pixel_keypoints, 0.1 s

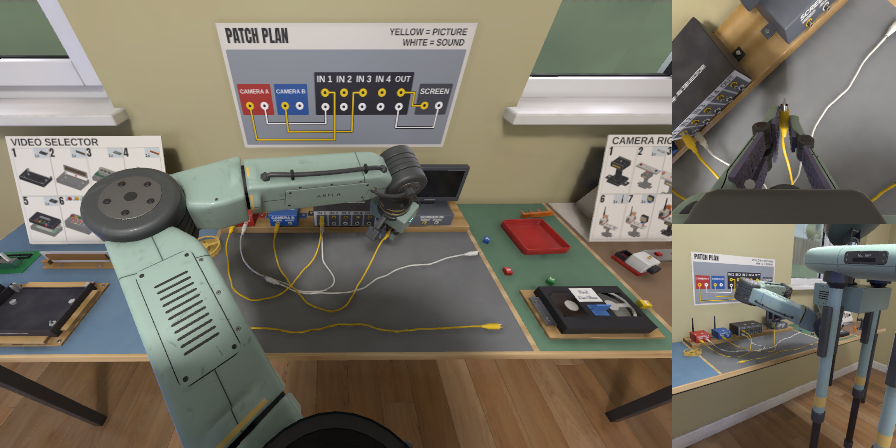R 133 20 657, 11 42 90, 76 55 -35, 11. Base. Head 0 41. Camera 551, 0 -76 -66

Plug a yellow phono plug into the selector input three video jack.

R542469525536502516543507524 B500500500
